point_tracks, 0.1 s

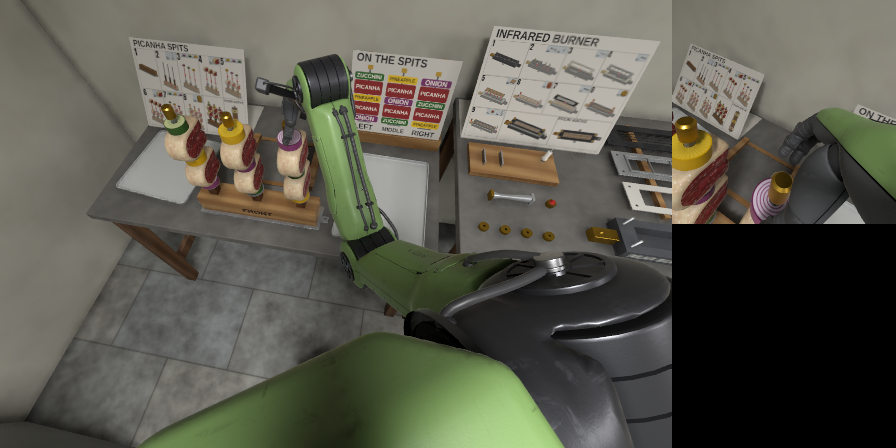R -105 -216 638, -35 44 83, -1 -89 47, 69, tips 15 5 125, 24 89 125, 7 89 126, -10 40 66. Base. Camera 834, 0 -50 -87
0: (300.7, 76.1, 0.539)
1: (285.1, 138.8, 0.617)
2: (287.7, 108.7, 0.659)
3: (0.015, 0.005, 0.125)
4: (0.024, 0.089, 0.125)
5: (0.007, 0.089, 0.126)
6: (-0.010, 0.040, 0.066)
base: (0.000, 0.000, 0.000)

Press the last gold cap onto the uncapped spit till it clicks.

0: (304.2, 67.7, 0.522)
1: (287.6, 132.9, 0.601)
2: (290.6, 102.3, 0.643)
6: (-0.010, 0.040, 0.065)
